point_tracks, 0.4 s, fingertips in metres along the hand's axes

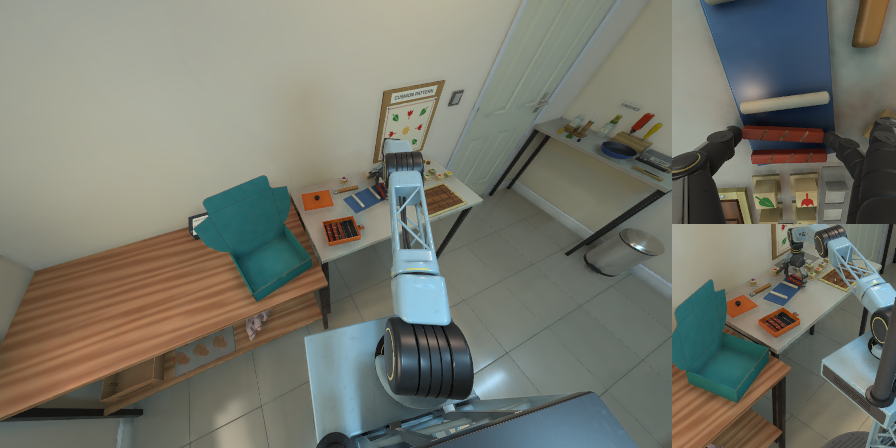R 272 -206 1324, 0 63 77, -31 -74 60, 109, tips 0 -68 176, 30 119 162, 0 64 178, -30 125 157. Camera 919, 0 -64 -77
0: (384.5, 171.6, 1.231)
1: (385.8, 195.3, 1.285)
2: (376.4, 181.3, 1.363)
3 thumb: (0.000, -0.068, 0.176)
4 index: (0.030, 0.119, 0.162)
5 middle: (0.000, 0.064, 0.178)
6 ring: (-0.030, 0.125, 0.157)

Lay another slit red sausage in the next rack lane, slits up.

0: (384.5, 168.5, 1.208)
1: (385.1, 191.7, 1.268)
2: (376.9, 179.6, 1.334)
3 thumb: (0.000, -0.059, 0.176)
4 index: (0.030, 0.112, 0.167)
5 middle: (0.000, 0.051, 0.179)
6 ring: (-0.030, 0.114, 0.165)
